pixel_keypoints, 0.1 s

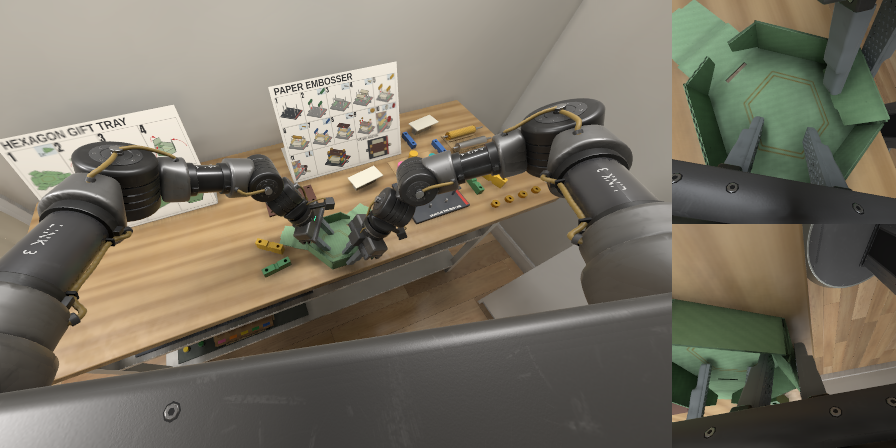R 37 89 707, -45 60 66, 34 80 -50, 24. L -24 46 754, 49 53 69, -18 83 -52, 44. Base. Camera 680, 0 -53 -85

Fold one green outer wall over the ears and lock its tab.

R535511502510540499515556505 L469491507489540504493509510 B500500500
